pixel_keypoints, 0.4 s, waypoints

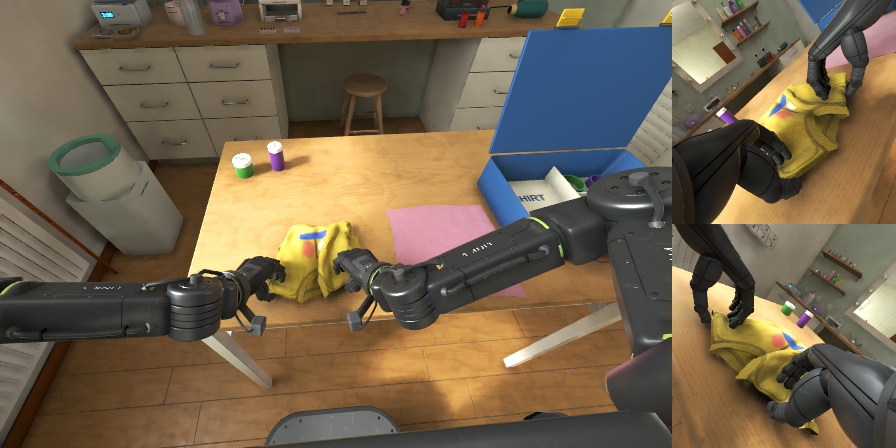R 17 112 579, -20 48 85, -45 -82 36, 25, tips 13 21 104, 18 58 105, 3 59 105, -10 57 102, -23 59 92. L -123 127 570, 15 52 84, -32 83 -46, 25, tips 13 -21 104, 18 -57 105, 3 -59 105, -11 -56 102, -24 -58 92. Base. Camera 541, 0 -62 -78

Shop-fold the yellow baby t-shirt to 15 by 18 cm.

R522543504509584510504570496t501517496i500490497m500494499r500496500l500494500 L417553510438596519442583498t501481495i500511498m500506498r500505500l500505500 B500500500
